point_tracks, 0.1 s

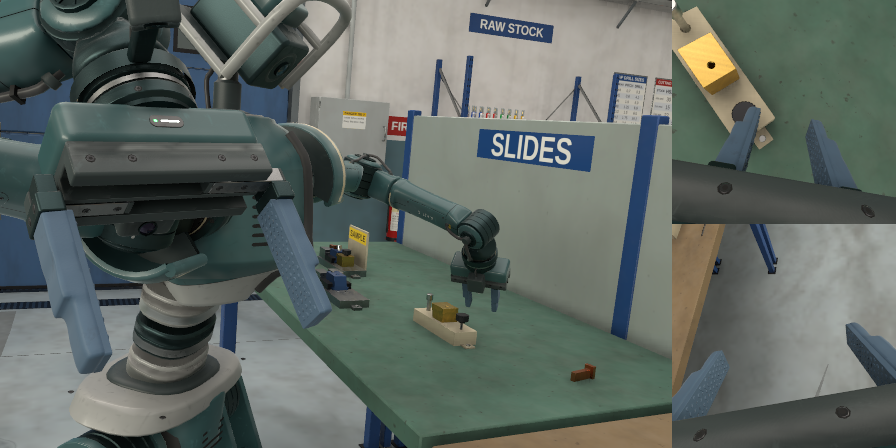R -61 47 323, 39 83 -39, -78 7 -63, 110. L 307 166 1368, 17 75 64, 91 13 -40, 44. Base. Camera 451, 7 -99 -15
0: (145.4, 130.1, 0.370)
1: (315.6, 298.9, 0.363)
2: (78.0, 341.3, 0.282)
10: (478.9, 261.1, 1.291)
11: (495.9, 304.2, 1.355)
12: (465.7, 298.7, 1.381)
base: (0.000, 0.000, 0.000)

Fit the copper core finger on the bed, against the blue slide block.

0: (145.2, 130.2, 0.370)
1: (315.5, 299.0, 0.363)
2: (77.7, 341.3, 0.282)
10: (498.2, 267.6, 1.265)
11: (519.2, 312.1, 1.322)
12: (488.9, 305.6, 1.355)
